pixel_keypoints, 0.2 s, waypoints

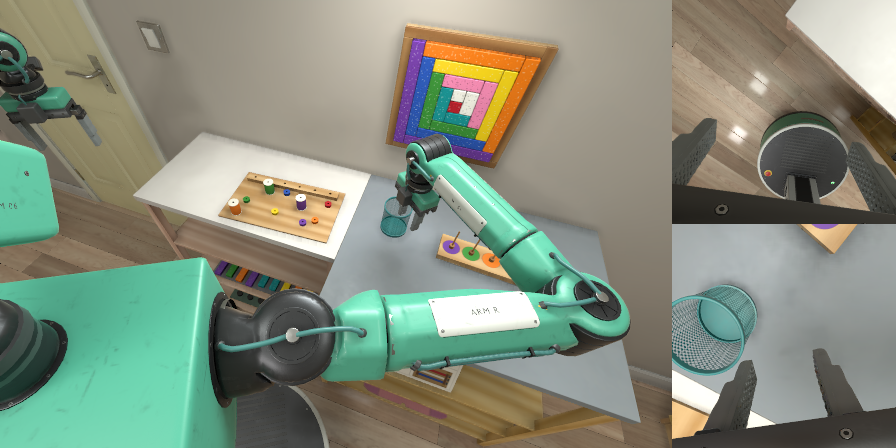R 190 -15 810, -1 63 78, 41 72 -57, 48. L -634 -194 733, -2 63 77, 98 -12 13, 110. Base. Camera 753, 2 -63 -77

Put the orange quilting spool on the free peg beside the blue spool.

R557433510544470508557497509 L196304500263373500204380500 B500500500
